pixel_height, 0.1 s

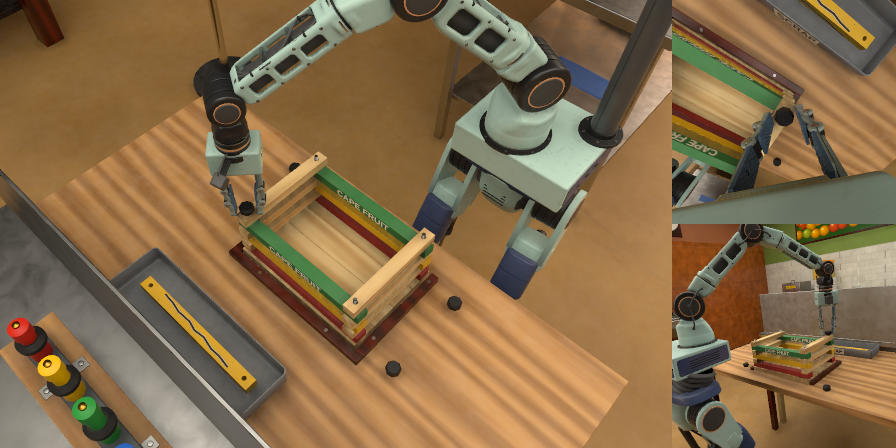R -189 972 743, 0 100 -1, -100 0 -5, 41. Base. Camera 1154, -1 81 58, 100 1 0

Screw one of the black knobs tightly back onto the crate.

R245203182500443500500 B500500500
